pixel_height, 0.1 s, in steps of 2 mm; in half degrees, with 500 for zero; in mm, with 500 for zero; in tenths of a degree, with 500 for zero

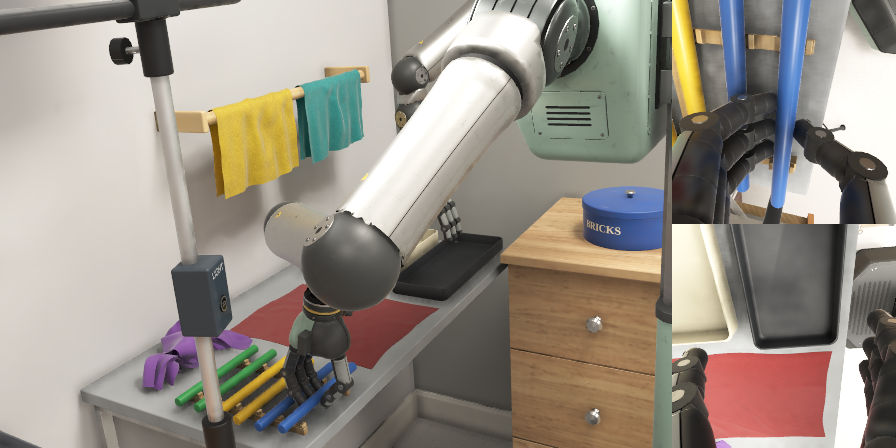R 130 496 1471, -1 100 0, 83 1 -55, 126, tips 0 -75 145, 23 74 147, 0 74 147, -23 74 147. L -85 599 1011, -15 98 10, 83 18 -53, 11, tips 0 16 145, 23 -13 146, 0 -13 146, -23 -13 147. Base. Camera 1393, -3 31 95, 100 9 0

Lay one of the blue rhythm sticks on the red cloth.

R419226448500500500500i500500500 L316381407499500499489t500492497i500505498m500505498r500505498 B500500500
